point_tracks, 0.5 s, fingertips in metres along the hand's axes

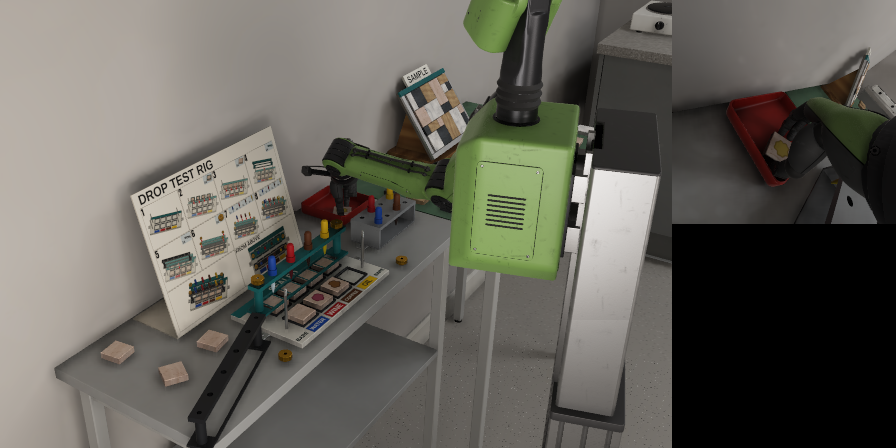R 15 -38 2107, 5 86 50, 9 -51 86, 45, tips 15 18 125, 24 77 125, 6 78 125, -10 43 56. Base. Camera 972, 0 -88 -47
0: (338.5, 164.8, 2.046)
1: (339.9, 214.4, 2.079)
2: (342.0, 201.7, 2.134)
3 thumb: (0.015, 0.018, 0.125)
4 index: (0.024, 0.077, 0.125)
5 middle: (0.006, 0.078, 0.125)
6 ring: (-0.010, 0.043, 0.056)
base: (0.000, 0.000, 0.000)

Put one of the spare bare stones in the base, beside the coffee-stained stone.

0: (337.8, 148.2, 2.024)
1: (337.9, 199.7, 2.052)
2: (342.9, 185.2, 2.116)
3 thumb: (0.015, 0.011, 0.125)
4 index: (0.024, 0.082, 0.125)
5 middle: (0.006, 0.082, 0.125)
6 ring: (-0.010, 0.042, 0.061)
